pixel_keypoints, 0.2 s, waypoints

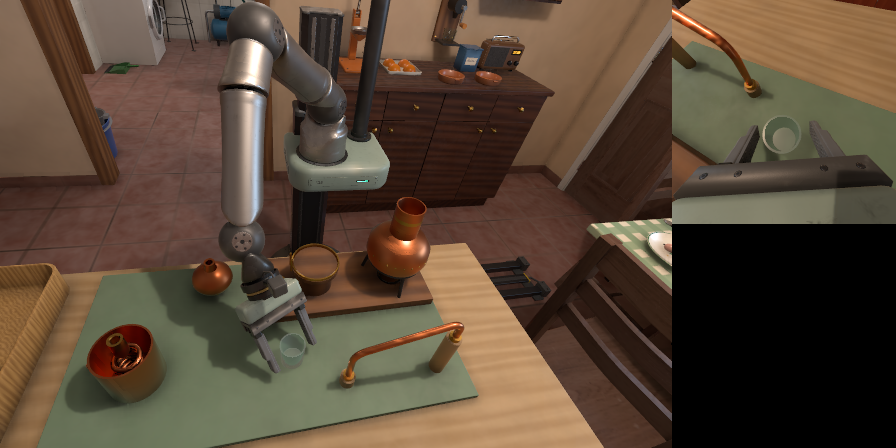R -79 231 604, 37 92 16, -74 39 -55, 72. Camera 1429, 11 -74 -66

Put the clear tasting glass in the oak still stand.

R430601500470673486442703515
